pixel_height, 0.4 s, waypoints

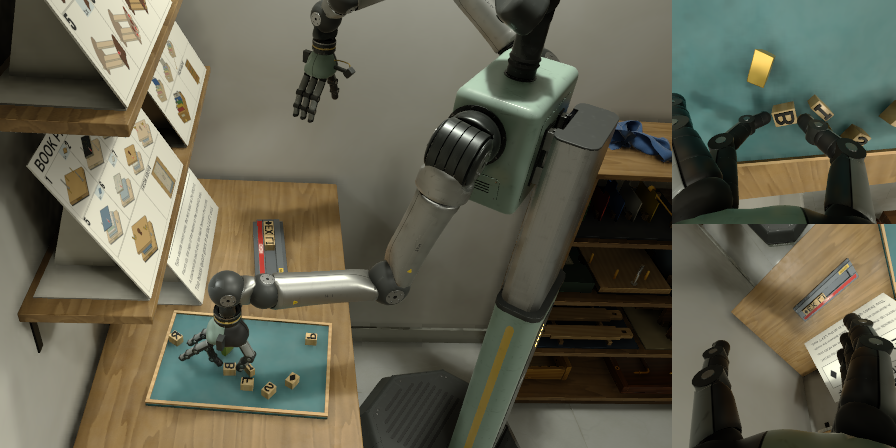R 25 780 1535, 0 100 0, -54 0 -84, 126, tips 0 -75 145, 23 74 147, 0 74 147, -23 74 147. L -144 1165 974, 1 100 0, 97 0 -23, 30, tips 0 25 144, 23 -102 129, 0 -23 146, -23 -102 129. Base. Camera 1205, 5 61 79, 100 -9 0

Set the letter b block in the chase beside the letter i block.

R319102426500500500500 L228363035500498500481t500493499i500503503m500511497r500503502 B500500500
